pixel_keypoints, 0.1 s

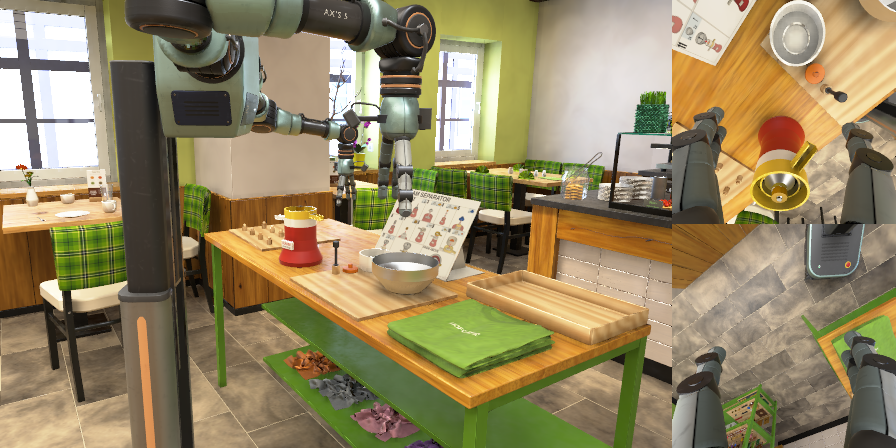R 92 -40 776, -1 98 21, -5 -21 98, 126, tips 0 -75 146, 12 74 147, -12 74 147. L 34 -92 1874, -1 98 21, -32 20 -93, 126, tips 0 75 145, 12 -73 147, -12 -74 147. Base. Camera 562, 0 -98 -21

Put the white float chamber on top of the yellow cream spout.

R560337500566470500550447500 L508411500501466500513456500t500500501i500500500m500500500 B550491488
